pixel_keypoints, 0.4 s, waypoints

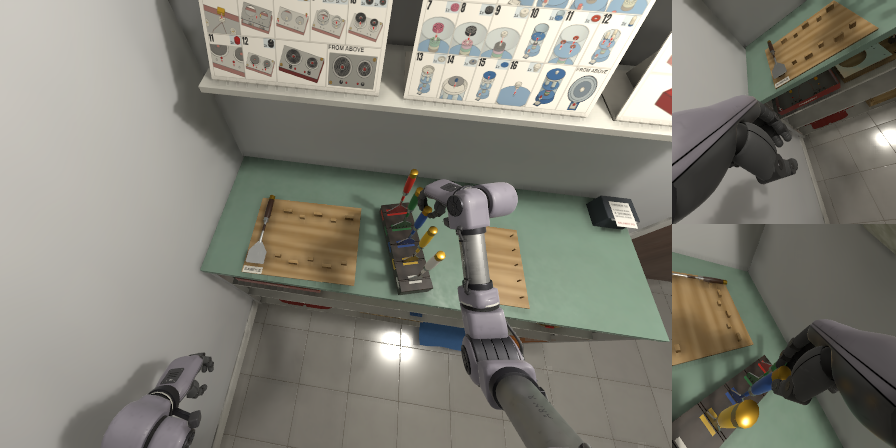R 268 -40 762, 0 44 90, -47 -79 39, 16, tips 15 31 124, 22 61 125, 5 63 125, -11 40 59, -27 37 54. L -339 399 672, 3 62 79, 7 78 -62, 26, tips 15 -26 124, 22 -68 126, 5 -68 126, -11 -40 66, -27 -38 59. Base. Camera 993, 0 -44 -90

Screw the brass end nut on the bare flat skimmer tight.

R604443501588482505591474497t501514496i500495499m500491497r500501497l500501498 L347715500367746496371709503t500500500i500500500m500500500r500500500l500500499 B500500500
